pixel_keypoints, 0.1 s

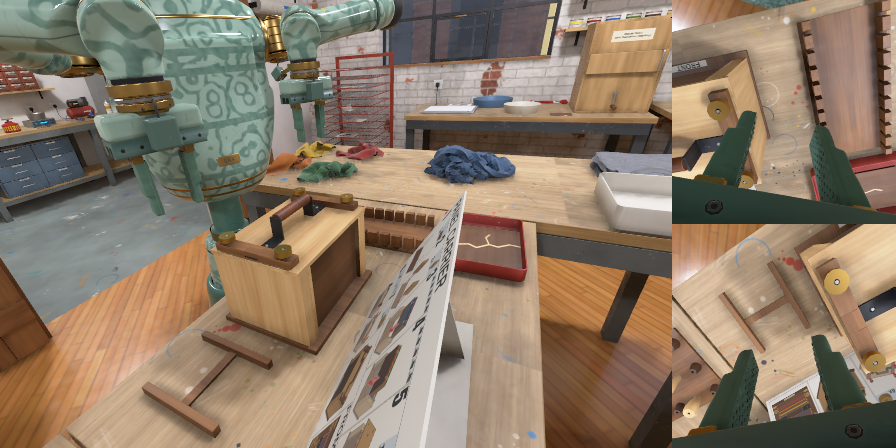R -224 -35 450, 8 89 46, 71 -37 60, 44. L -58 -210 748, 8 89 45, 79 -33 52, 44. Base. Camera 457, -7 -89 -46

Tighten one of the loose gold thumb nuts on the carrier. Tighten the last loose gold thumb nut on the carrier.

R294326489303473485346448500 L468282502485362502464369502 B500500500
